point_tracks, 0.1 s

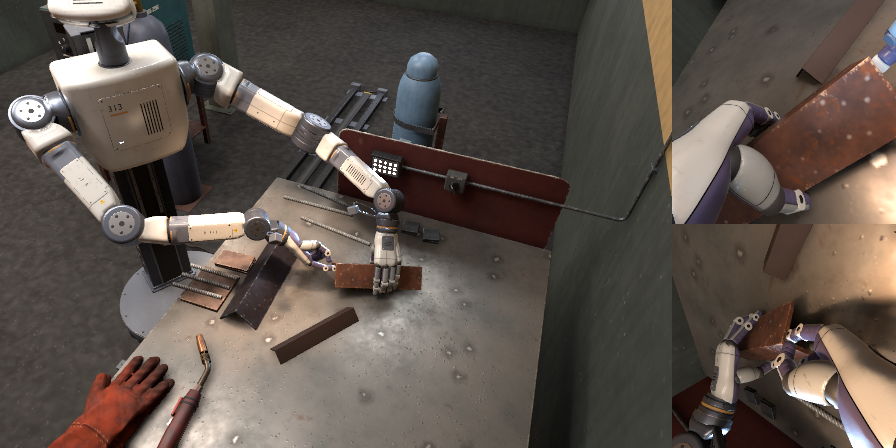R -6 60 1369, 94 -22 27, 14 95 29, 0, tips 33 78 94, 29 108 122, 5 41 64, -10 38 59, -22 37 55. L 110 150 1423, -17 74 65, -9 -66 74, 84, tips 15 -2 125, 21 -106 124, 4 -95 125, -13 -100 121, -28 -105 101. Base. Camera 1091, 2 -74 -68
0: (290.8, 255.0, 1.337)
1: (332.2, 241.3, 1.367)
2: (333.2, 248.0, 1.372)
3: (0.033, 0.078, 0.094)
4: (0.029, 0.108, 0.122)
5: (0.005, 0.041, 0.064)
6: (-0.010, 0.038, 0.059)
7: (-0.022, 0.037, 0.055)
10: (383.1, 245.4, 1.346)
11: (371.0, 262.3, 1.462)
12: (376.2, 289.3, 1.385)
13: (0.015, -0.002, 0.125)
14: (0.021, -0.106, 0.124)
15: (0.004, -0.095, 0.125)
16: (-0.013, -0.100, 0.121)
17: (-0.028, -0.105, 0.101)
base: (0.000, 0.000, 0.000)

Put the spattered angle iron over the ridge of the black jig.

0: (290.6, 254.6, 1.336)
1: (331.9, 240.8, 1.366)
2: (333.0, 247.6, 1.372)
4: (0.030, 0.098, 0.125)
6: (-0.010, 0.037, 0.059)
7: (-0.022, 0.037, 0.056)
10: (380.4, 242.1, 1.337)
11: (371.3, 261.4, 1.448)
12: (375.7, 284.5, 1.382)
13: (0.014, -0.044, 0.120)
14: (0.021, -0.084, 0.129)
15: (0.004, -0.080, 0.124)
16: (-0.012, -0.094, 0.122)
